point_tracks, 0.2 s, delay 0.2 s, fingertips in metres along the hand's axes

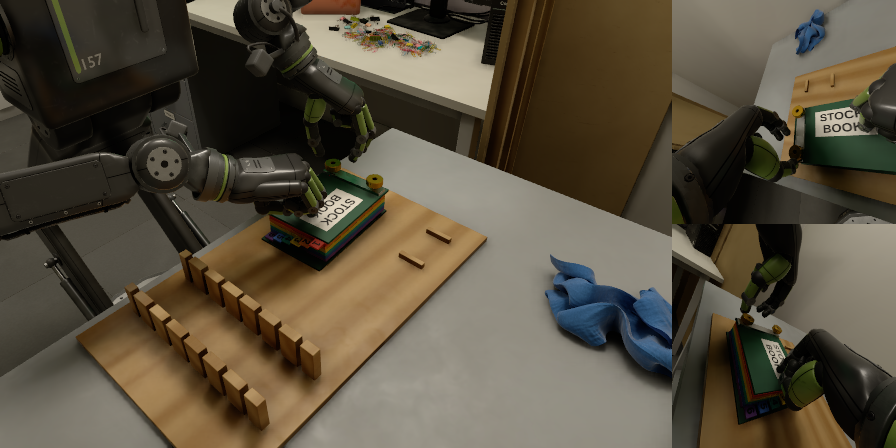R -41 -16 730, 42 60 68, 85 -53 -5, 0, tips 21 44 80, 17 51 125, 6 44 74, -10 40 67, -23 39 60. L 1 -115 798, 0 77 63, -99 -9 11, 38, tips 15 -20 124, 24 -73 125, 6 -74 126, -10 -40 66, -22 -40 59. Base. Camera 1314, -1 -77 -64
0: (262.9, 153.3, 0.649)
1: (300.3, 215.2, 0.731)
2: (312.1, 207.8, 0.730)
3 thumb: (0.021, 0.044, 0.080)
4 index: (0.017, 0.051, 0.125)
5 middle: (0.006, 0.044, 0.074)
6 ring: (-0.010, 0.040, 0.067)
7 little: (-0.023, 0.039, 0.060)
10: (336.0, 75.5, 0.721)
11: (317.6, 147.7, 0.801)
12: (354.4, 150.4, 0.794)
13 thumb: (0.015, -0.020, 0.124)
14 index: (0.024, -0.073, 0.125)
15 middle: (0.006, -0.074, 0.126)
16 ring: (-0.010, -0.040, 0.066)
17 little: (-0.022, -0.040, 0.059)
base: (0.000, 0.000, 0.000)

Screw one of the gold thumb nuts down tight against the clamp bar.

0: (264.4, 157.7, 0.652)
1: (300.6, 219.3, 0.735)
2: (312.5, 212.0, 0.734)
3 thumb: (0.021, 0.044, 0.081)
4 index: (0.016, 0.057, 0.126)
5 middle: (0.006, 0.044, 0.075)
10: (331.7, 76.9, 0.720)
11: (314.2, 153.2, 0.790)
12: (350.3, 147.7, 0.802)
13 thumb: (0.015, -0.020, 0.125)
15 middle: (0.006, -0.073, 0.126)
16 ring: (-0.010, -0.040, 0.065)
17 little: (-0.021, -0.040, 0.059)
